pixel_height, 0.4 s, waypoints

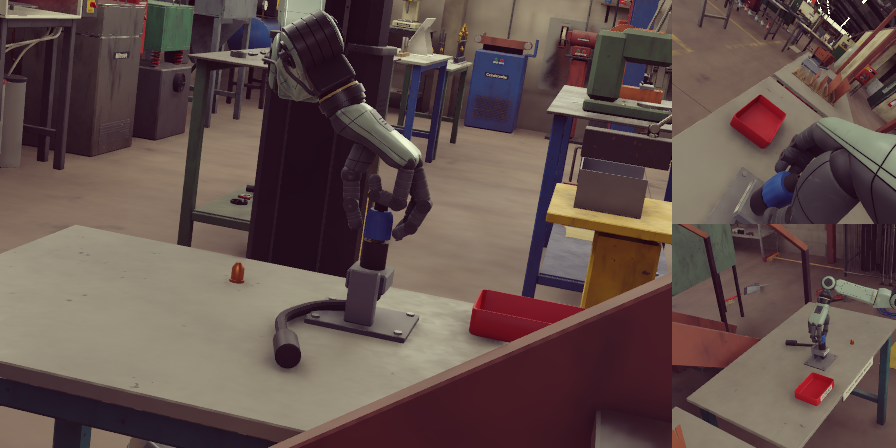R 103 315 1481, 0 100 0, 97 0 -24, 44, tips 19 24 148, 31 87 150, 8 88 150, -13 48 79. Camera 458, 3 21 98, 99 -13 0

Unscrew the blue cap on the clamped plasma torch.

R378221143500549500499t500501500i499501500m500501500r500500500
